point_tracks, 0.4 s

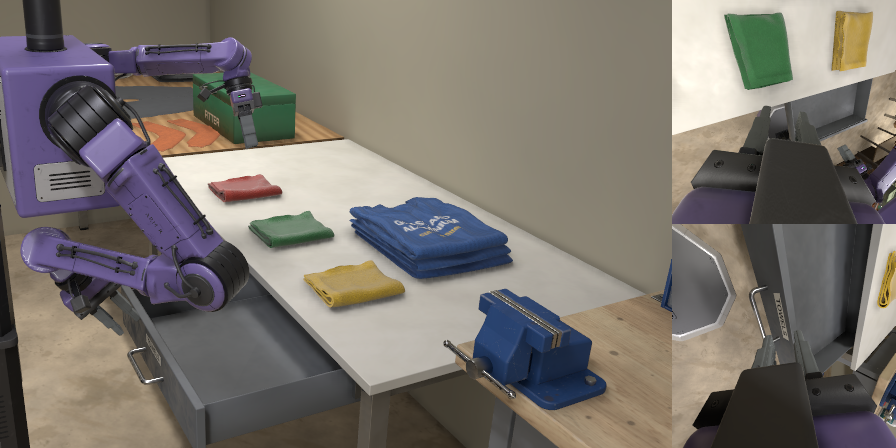R -400 183 1432, 48 66 57, 73 -66 15, 29. L -207 -199 1838, 21 98 6, 15 3 -99, 38. Base. Camera 1546, 5 -93 -37
0: (80.9, 280.4, 1.363)
1: (113.7, 328.4, 1.428)
2: (133.6, 310.8, 1.435)
10: (239.2, 92.5, 1.831)
11: (250.5, 140.3, 1.810)
12: (249.5, 142.1, 1.867)
base: (0.000, 0.000, 0.000)

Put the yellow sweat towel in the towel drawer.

0: (90.5, 277.2, 1.374)
1: (123.2, 324.6, 1.439)
2: (142.8, 307.1, 1.446)
10: (238.5, 91.3, 1.839)
11: (249.7, 139.1, 1.821)
12: (248.4, 140.6, 1.878)
